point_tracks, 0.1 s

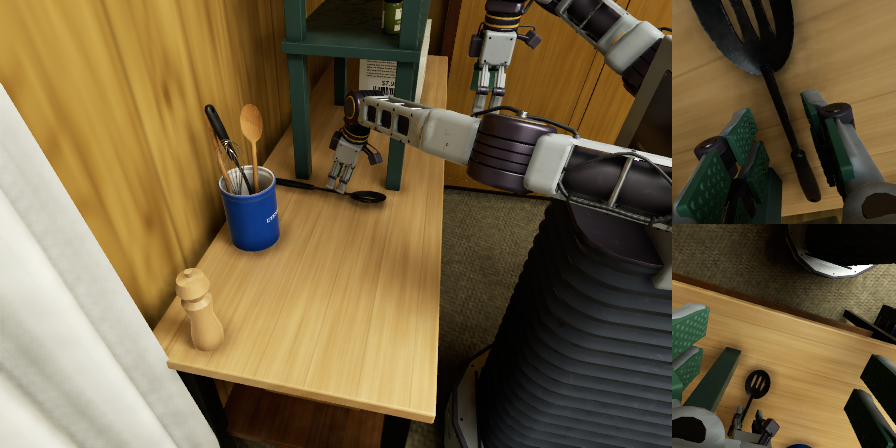R 315 -262 900, 0 77 64, -21 62 -75, 112. L 9 -119 1110, -24 61 76, -32 69 -65, 39. Camera 1514, 0 -77 -64
0: (495.7, 41.7, 0.824)
1: (480.6, 88.6, 0.950)
2: (483.7, 113.4, 0.851)
10: (350.6, 143.5, 1.019)
11: (335.0, 184.9, 1.090)
12: (342.0, 170.9, 1.129)

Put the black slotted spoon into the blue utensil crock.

0: (495.8, 41.7, 0.824)
1: (480.7, 88.6, 0.950)
2: (483.8, 113.4, 0.851)
10: (350.5, 144.4, 1.021)
11: (334.9, 185.6, 1.093)
12: (341.8, 171.7, 1.132)
